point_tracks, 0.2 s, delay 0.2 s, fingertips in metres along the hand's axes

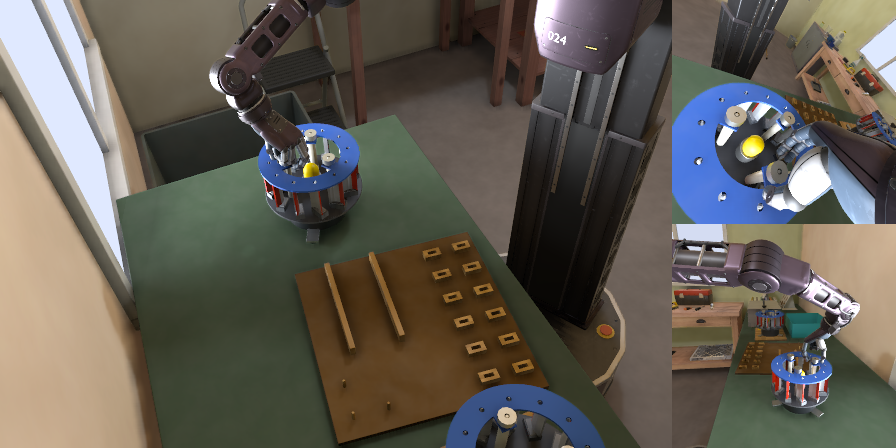R -98 -127 1256, -4 65 76, 93 30 -20, 39, tips 13 14 104, 20 65 105, 5 65 106, -8 34 55, -18 33 50. Base. Camera 1853, -9 -68 -73
0: (283.8, 110.4, 1.164)
1: (271.5, 154.1, 1.262)
2: (298.9, 162.3, 1.250)
3 thumb: (0.013, 0.014, 0.104)
4 index: (0.020, 0.065, 0.105)
5 middle: (0.005, 0.065, 0.106)
6 ring: (-0.008, 0.034, 0.055)
7 little: (-0.018, 0.033, 0.050)
base: (0.000, 0.000, 0.000)

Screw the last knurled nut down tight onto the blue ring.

0: (283.3, 110.0, 1.165)
1: (270.6, 153.8, 1.262)
2: (298.5, 161.7, 1.251)
5 middle: (0.005, 0.065, 0.105)
7 little: (-0.018, 0.033, 0.049)
